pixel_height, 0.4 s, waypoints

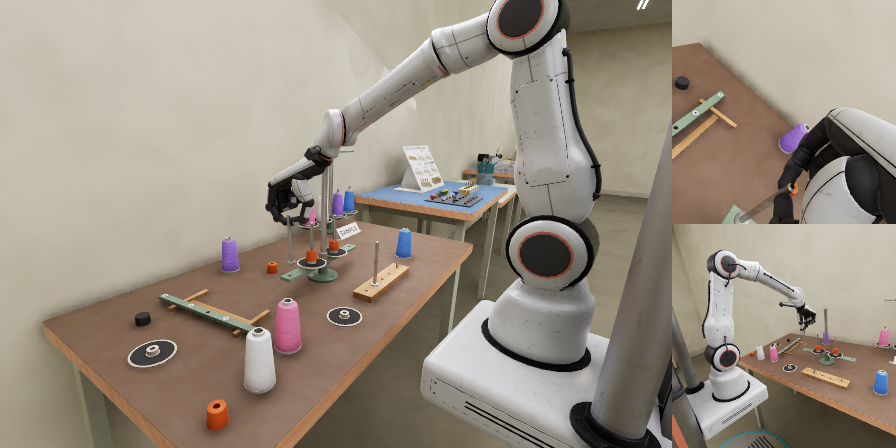R -119 251 882, 0 100 1, -90 0 44, 0, tips 24 52 154, 27 77 157, 9 64 89, -14 61 80, -31 60 72. Base. Camera 458, 1 27 96, 100 -3 0

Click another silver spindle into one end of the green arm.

R288230191500499502501t502510496i502489494m500499501r500500500l501500501 B500500500
